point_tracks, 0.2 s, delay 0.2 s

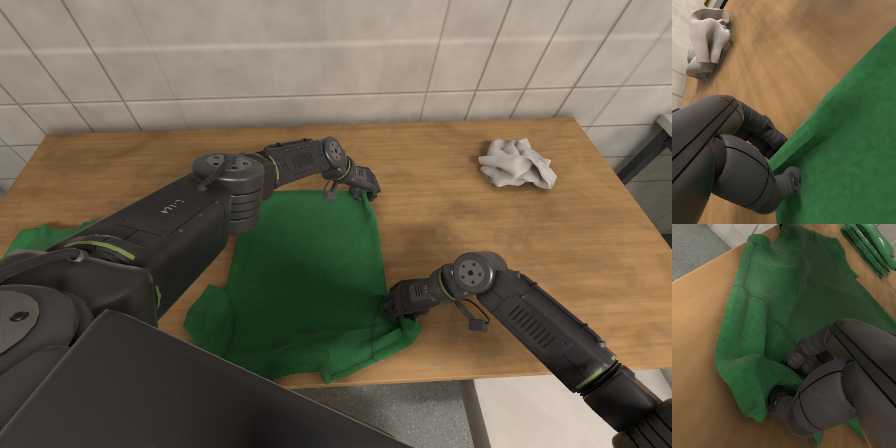R 143 191 674, 0 57 82, -100 2 -1, 4, tips 15 39 98, 17 54 103, 3 59 103, -11 61 102, -23 62 92. L 68 -67 854, -1 44 90, -100 8 -5, 8, tips 14 -35 100, 17 -54 104, 4 -58 104, -11 -58 102, -23 -60 92. Base. Head 22 55. Camera 1474, 0 -57 -82
0: (415.6, 292.1, 0.575)
1: (409.7, 314.8, 0.674)
2: (398.0, 315.1, 0.674)
3: (0.015, 0.039, 0.098)
4: (0.017, 0.054, 0.103)
5: (0.003, 0.059, 0.103)
6: (-0.011, 0.061, 0.102)
7: (-0.023, 0.062, 0.092)
10: (365.0, 171.2, 0.746)
11: (355.6, 198.0, 0.853)
12: (366.0, 197.2, 0.854)
13: (0.014, -0.035, 0.100)
14: (0.017, -0.054, 0.104)
15: (0.004, -0.058, 0.104)
16: (-0.011, -0.058, 0.102)
17: (-0.023, -0.060, 0.092)
base: (0.000, 0.000, 0.000)
head: (0.382, 0.960)

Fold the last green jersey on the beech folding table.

0: (413.4, 292.5, 0.576)
1: (414.0, 315.0, 0.675)
2: (390.1, 315.6, 0.674)
3: (0.013, 0.018, 0.105)
4: (0.018, 0.061, 0.105)
5: (0.003, 0.061, 0.105)
7: (-0.023, 0.063, 0.092)
10: (363.3, 171.9, 0.747)
11: (349.6, 199.0, 0.854)
12: (369.1, 197.4, 0.856)
13: (0.012, -0.016, 0.105)
14: (0.018, -0.061, 0.106)
15: (0.003, -0.060, 0.105)
16: (-0.011, -0.060, 0.102)
17: (-0.023, -0.061, 0.092)
